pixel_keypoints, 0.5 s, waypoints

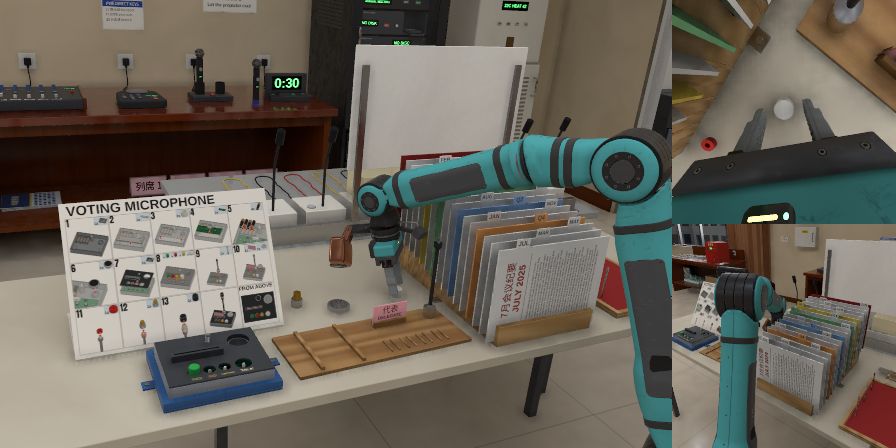R 142 145 1592, 19 94 29, -26 34 -90, 51. Base. Camera 737, 7 -93 -37

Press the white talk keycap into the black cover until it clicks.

R550522501560587492556597511 B500500500
